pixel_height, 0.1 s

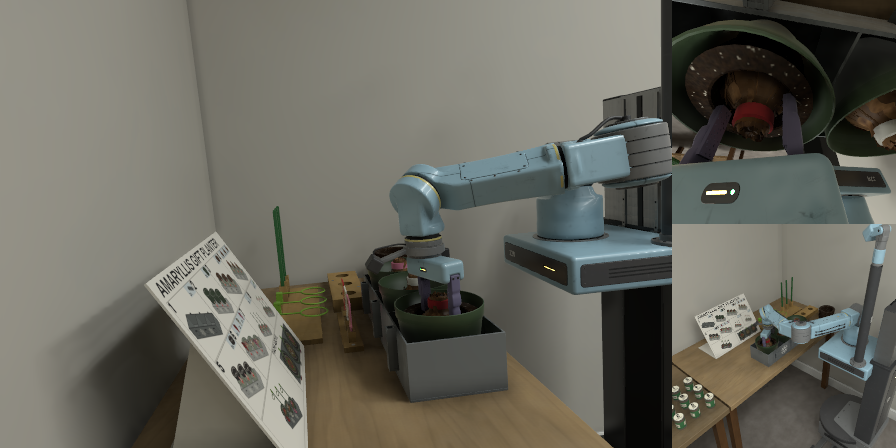R 139 251 761, 1 100 0, -42 1 91, 65. Base. Camera 369, -1 12 99, 100 9 0

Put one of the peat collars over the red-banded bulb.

R427303118500500500502 B500500500
